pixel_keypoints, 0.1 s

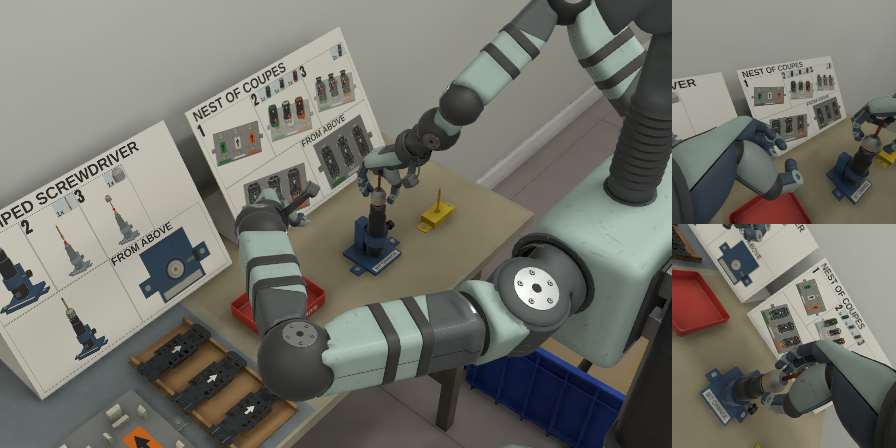R 78 -54 1454, 0 73 68, -83 -38 40, 33, tips 12 16 104, 20 62 105, 5 62 105, -8 34 56. L -63 -17 1345, 56 23 80, 61 54 -58, 7, tips 14 -25 91, 15 -54 92, 5 -36 62, -8 -34 56. Base. Camera 1114, 1 -73 -68

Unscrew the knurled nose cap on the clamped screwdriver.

R544375500548466498534444502t500504500i500496500m501496500r500500500 L415456500467491499456476501i500501500m500500500r500500500 B500500500
